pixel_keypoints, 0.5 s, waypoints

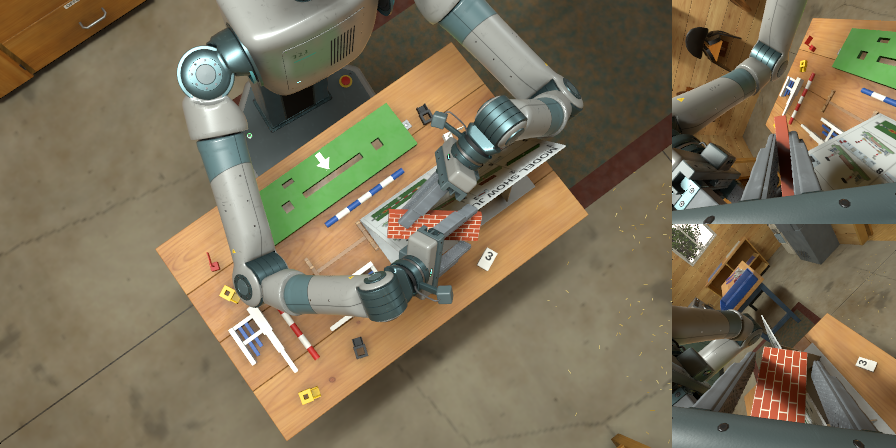R 255 10 1143, 68 -44 58, 0 80 60, 78. L 138 -14 1145, -57 64 52, 6 -60 80, 15. Base. Camera 2292, 1 -14 -99

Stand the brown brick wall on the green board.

R580561481620487483615547483 L609426500568483494569492505
